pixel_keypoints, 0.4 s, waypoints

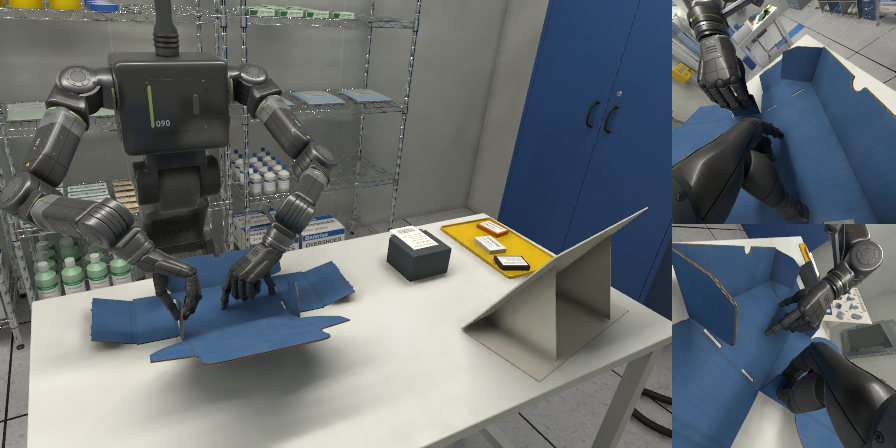R -306 174 962, 12 99 10, 89 -15 42, 0, tips 12 39 124, 18 52 124, 5 51 124, -13 50 121, -28 50 109. L -198 166 1087, -9 90 44, 81 -19 56, 72, tips 14 15 121, 19 -101 125, 6 -44 74, -10 -40 66, -21 -39 60. Base. Camera 658, 6 -89 -45

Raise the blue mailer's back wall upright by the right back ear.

R334546541339634531349630531t508528486i502486494m500494497r501496498l501499500 L411548508427610505397625513t498493501i495510502m500501501r500500500l499501499 B500500500
